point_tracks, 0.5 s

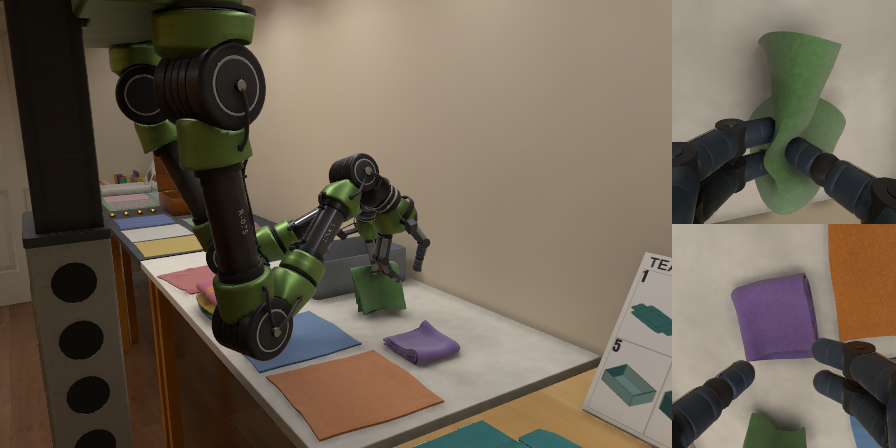R 143 93 1156, 21 93 30, -90 30 -32, 36, tips 0 -28 145, 12 26 147, -12 26 146. L 105 112 1430, 21 93 30, -17 -27 95, 4, tips 0 9 141, 12 -12 144, -12 -12 144. Base. Camera 538, -3 -98 -21
0: (394.3, 213.7, 1.120)
1: (416.0, 263.6, 1.165)
2: (392.6, 272.6, 1.147)
3: (0.000, -0.028, 0.145)
4: (0.012, 0.026, 0.147)
5: (-0.012, 0.026, 0.146)
10: (367.1, 223.0, 1.394)
11: (374.8, 265.0, 1.441)
12: (377.1, 268.2, 1.419)
13: (0.000, 0.009, 0.141)
14: (0.012, -0.012, 0.144)
15: (-0.012, -0.012, 0.144)
base: (0.000, 0.000, 0.000)

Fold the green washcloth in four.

0: (394.3, 213.7, 1.120)
1: (416.0, 263.7, 1.165)
2: (392.6, 272.6, 1.147)
3: (0.000, -0.027, 0.145)
10: (371.5, 216.1, 1.396)
11: (382.4, 257.1, 1.445)
12: (382.0, 260.4, 1.427)
13: (0.000, -0.012, 0.129)
14: (0.012, 0.008, 0.135)
15: (-0.012, 0.008, 0.135)
